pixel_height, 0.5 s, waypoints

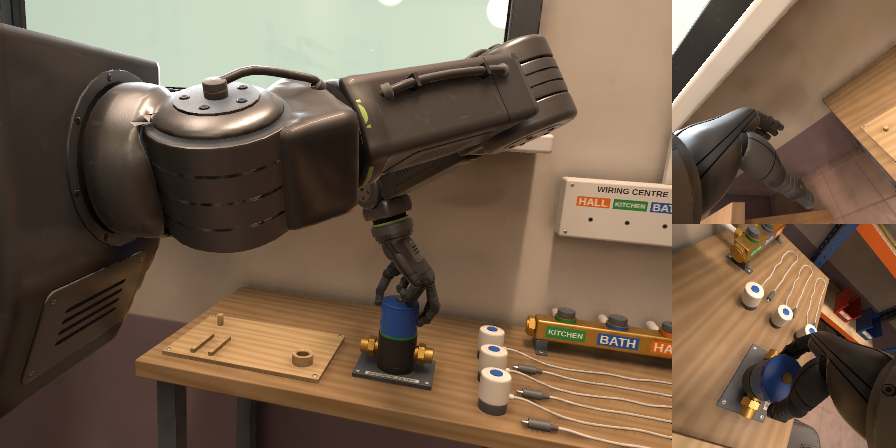R 118 287 756, -25 96 12, 87 27 -41, 59, tips 5 5 103, 22 75 105, 7 77 105, -8 36 47, -18 35 43. L -370 128 874, 0 100 0, -15 0 -99, 81, tips 13 10 103, 18 -89 104, 3 -90 105, -11 -90 102, -24 -88 86. Base. Camera 387, 1 20 98, 100 -5 0

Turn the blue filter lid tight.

R402279147500484500522t507488500i499511500m499511500r500499504l501497506 L119182259500500500500 B500500500
